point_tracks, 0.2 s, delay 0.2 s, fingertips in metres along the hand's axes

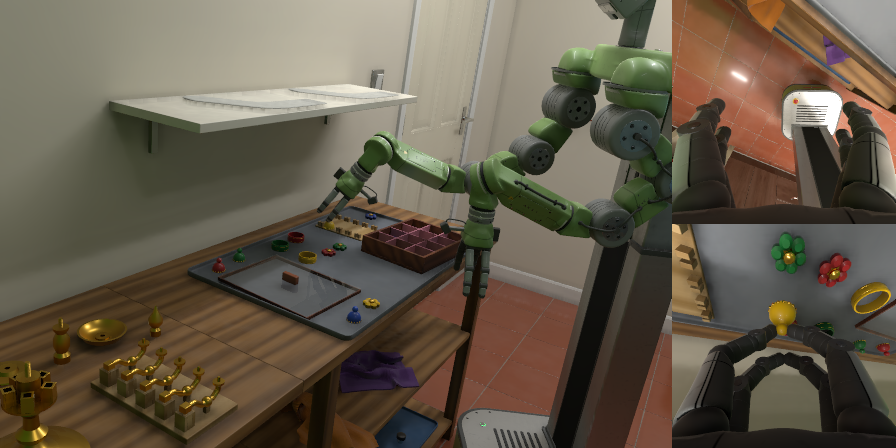R -30 -31 1778, -61 70 36, -20 30 -93, 8, tips 18 -14 146, 18 10 146, -18 6 143, -18 -6 143. L 320 131 1477, -11 94 33, 4 -32 95, 126, tips 18 74 147, 18 -74 147, -18 -74 147, -18 74 147. Base. Camera 657, 11 -94 -33
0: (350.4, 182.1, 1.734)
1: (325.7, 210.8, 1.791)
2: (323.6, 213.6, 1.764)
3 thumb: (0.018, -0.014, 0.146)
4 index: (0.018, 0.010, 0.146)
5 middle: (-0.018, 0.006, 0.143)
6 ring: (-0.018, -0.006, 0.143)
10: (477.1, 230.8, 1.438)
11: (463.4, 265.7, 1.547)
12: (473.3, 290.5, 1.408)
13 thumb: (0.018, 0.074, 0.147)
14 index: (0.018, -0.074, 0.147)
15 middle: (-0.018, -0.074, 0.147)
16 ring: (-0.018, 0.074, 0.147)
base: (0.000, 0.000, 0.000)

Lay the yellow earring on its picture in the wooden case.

0: (384.4, 183.0, 1.732)
1: (359.9, 214.3, 1.780)
2: (359.3, 216.4, 1.762)
3 thumb: (0.018, -0.006, 0.143)
4 index: (0.018, -0.001, 0.141)
5 middle: (-0.018, 0.000, 0.141)
6 ring: (-0.018, 0.000, 0.141)
10: (477.4, 230.7, 1.438)
11: (463.6, 265.6, 1.547)
12: (473.5, 290.3, 1.408)
